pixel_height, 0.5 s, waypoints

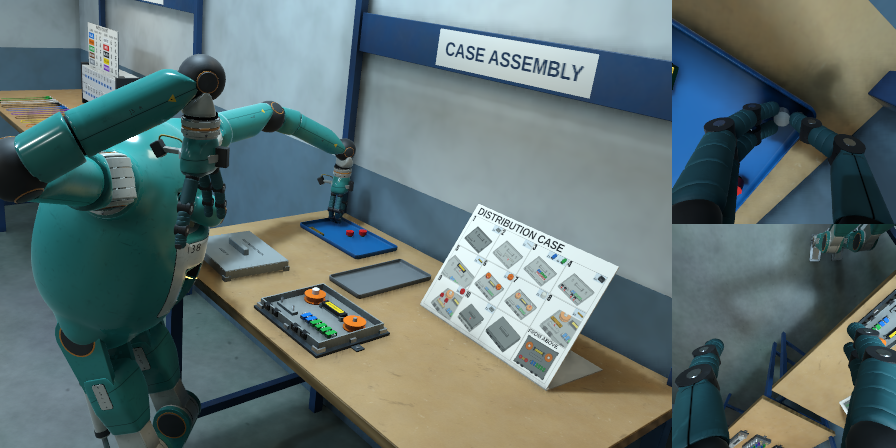R -186 398 1032, 1 100 0, 19 0 98, 126, tips 0 -75 146, 12 74 147, -12 74 147. L 79 757 2134, 0 100 1, 39 -1 92, 11, tips 0 14 146, 12 -13 147, -12 -14 146. Base. Camera 780, 3 34 94, 100 -9 0

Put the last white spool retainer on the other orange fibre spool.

R198222381500500501500i500500500m500500500 L337215029499499501489t500495498i500503500m500503499 B500500500
